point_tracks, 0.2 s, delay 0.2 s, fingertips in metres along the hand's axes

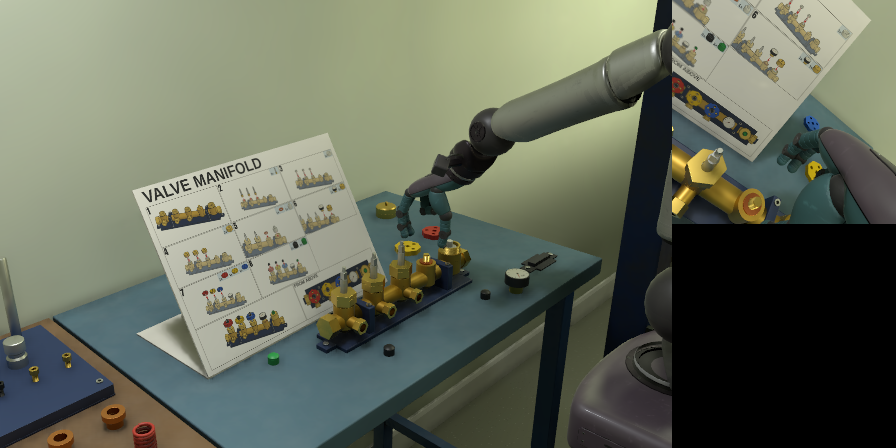R 158 20 1300, 0 92 38, -73 -26 63, 59, tips 15 9 124, 24 84 126, 6 84 126, -10 42 61, -22 41 56. Base. Camera 632, -1 -92 -38
0: (426.4, 170.0, 1.254)
1: (441.8, 240.2, 1.275)
2: (405.8, 228.3, 1.325)
3 thumb: (0.015, 0.009, 0.124)
4 index: (0.024, 0.084, 0.126)
5 middle: (0.006, 0.084, 0.126)
6 ring: (-0.010, 0.042, 0.061)
7 little: (-0.022, 0.041, 0.056)
base: (0.000, 0.000, 0.000)

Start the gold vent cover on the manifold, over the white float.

0: (413.7, 154.2, 1.344)
1: (427.9, 220.3, 1.364)
2: (395.7, 209.0, 1.418)
4 index: (0.024, 0.084, 0.125)
6 ring: (-0.010, 0.042, 0.064)
7 little: (-0.022, 0.041, 0.058)
